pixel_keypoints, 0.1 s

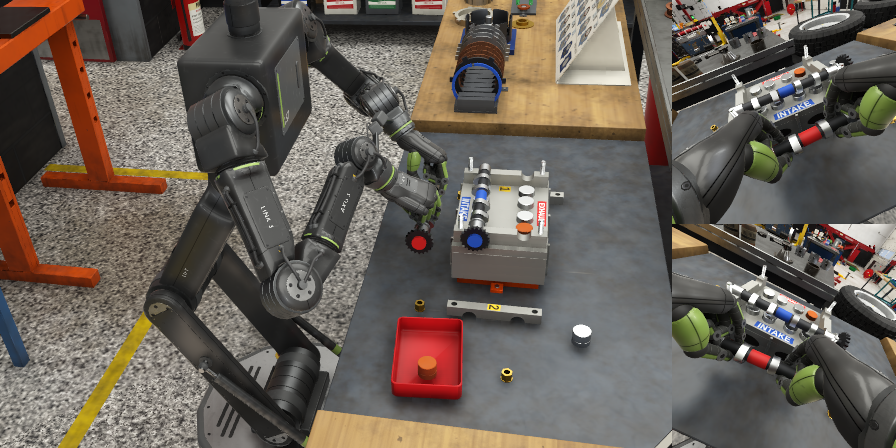R 172 -12 1617, 15 63 76, 97 4 -23, 0, tips 16 44 120, 15 69 124, 6 45 63, -10 43 56, -22 41 51. L 195 -64 1694, 1 97 24, -97 -5 26, 1, tips 15 -41 121, 15 -69 124, 7 -45 63, -10 -43 56, -22 -41 51. Base. Camera 1026, -7 -82 -57

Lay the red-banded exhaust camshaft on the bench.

R579460517578517516587518516t506536475i514442459m500500500r500500500l501499500 L591401517586482516592483517t506462474i513557462m500500500r500501500l500500500
